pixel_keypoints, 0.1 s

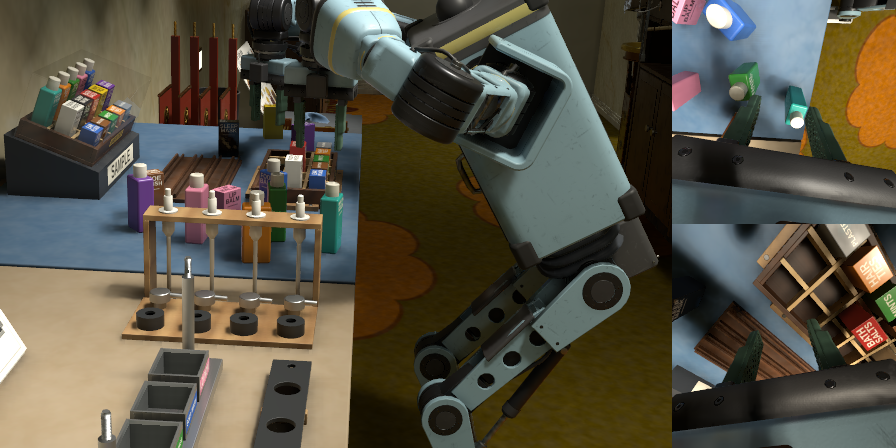R -138 -218 1956, -5 95 32, 83 22 -51, 52. L -27 -134 1554, -4 95 31, 98 9 -15, 52. Base. Camera 525, 4 -95 -31

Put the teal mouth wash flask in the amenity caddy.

R422248517410330520432339514 L492283483510397484469392483 B500500500
